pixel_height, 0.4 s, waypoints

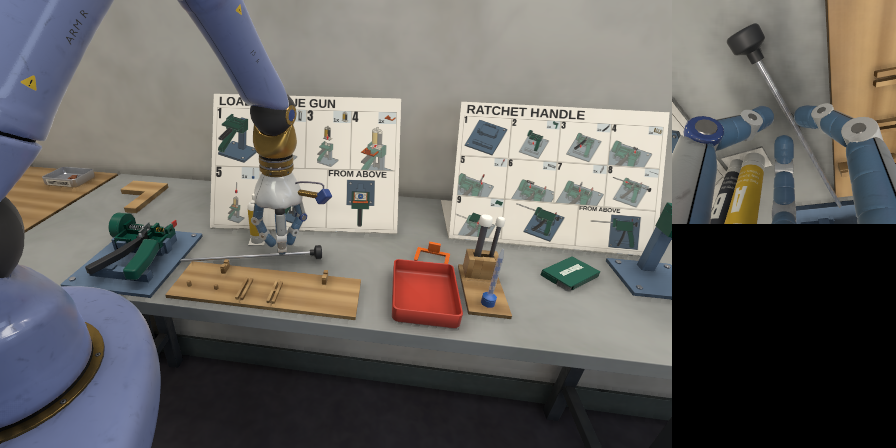R -99 411 635, 0 100 0, -76 0 -65, 22, tips 0 -19 147, 17 9 147, -17 10 147. Base. Camera 443, 1 50 86, 100 -2 0

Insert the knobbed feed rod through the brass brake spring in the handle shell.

R280251010500499500501t500500500i499499500m501500500 B500500500
